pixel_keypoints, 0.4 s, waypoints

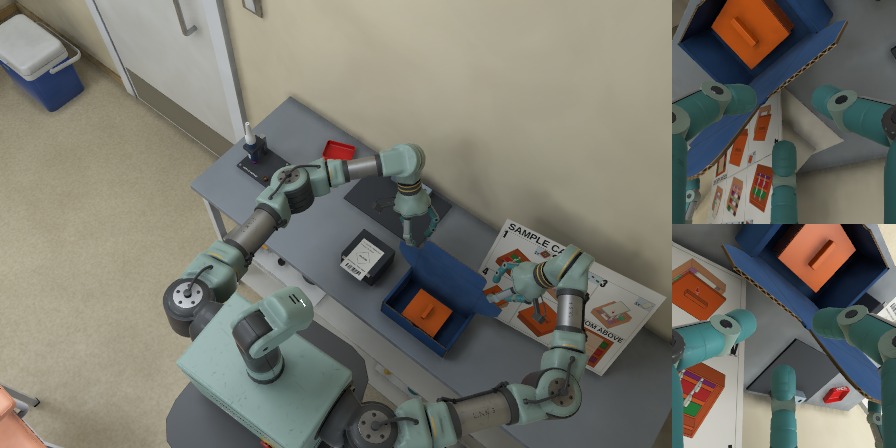R 411 169 1393, -41 33 85, -81 -55 -18, 42, tips 0 -29 146, 25 15 147, -26 14 147. L 213 27 1471, 19 76 61, -55 -43 71, 42, tips 0 29 147, 25 -14 146, -25 -14 146. Base. Camera 1533, 1 -49 -87

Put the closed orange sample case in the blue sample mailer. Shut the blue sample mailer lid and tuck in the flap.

R692585512670613511649592510t500500500i500500500m500500500 L573466510570509511586527508t500500500i500500500m500500500 B500500500
